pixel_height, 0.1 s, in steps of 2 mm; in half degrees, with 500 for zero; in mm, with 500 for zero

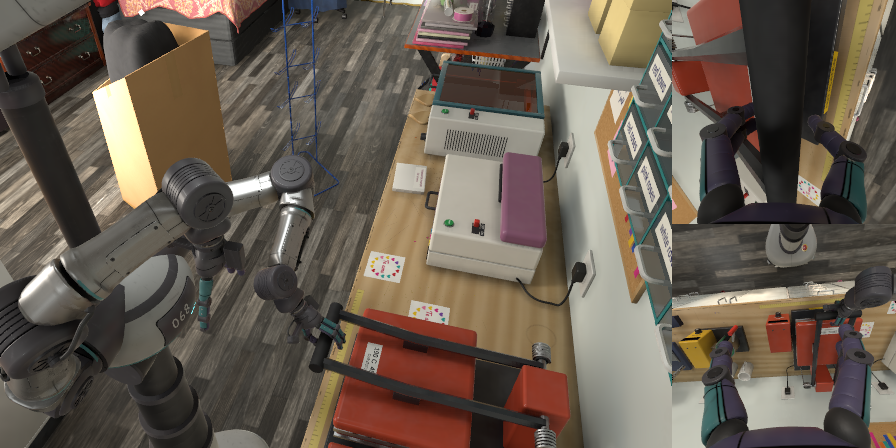R -151 513 432, 0 100 0, 26 0 97, 83, tips 0 -50 96, 8 49 97, -8 49 97. L -8 822 569, 59 78 -23, -72 63 29, 40, tips 0 26 96, 8 -25 97, -8 -25 97. Camera 1817, 0 67 75, 100 0 0

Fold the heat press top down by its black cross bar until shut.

R220294652 L321331512503500510515t500509500i500491500m500491500
